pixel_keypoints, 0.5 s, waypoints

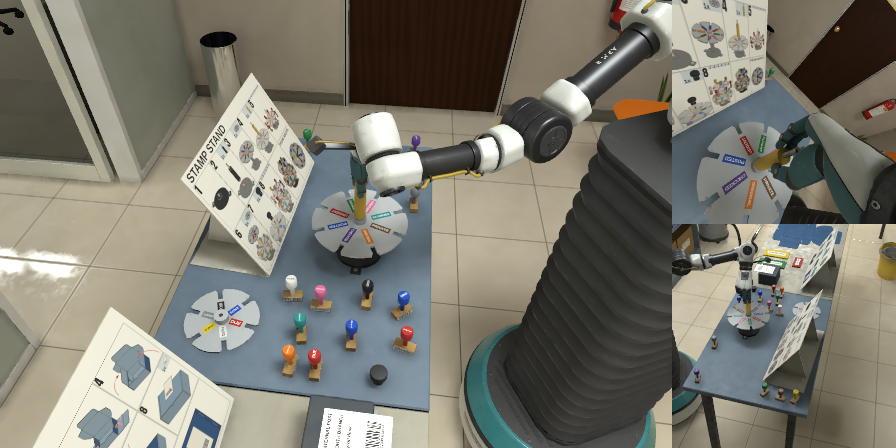R 51 -79 1046, 2 71 71, -4 -71 71, 21, tips 16 28 124, 24 64 125, 5 65 126, -10 43 56, -22 41 51. Base. Camera 888, -1 -71 -71

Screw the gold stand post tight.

R525371501534449505515437496t500498500i500504500m500505500r500498504l500498504 B500500500
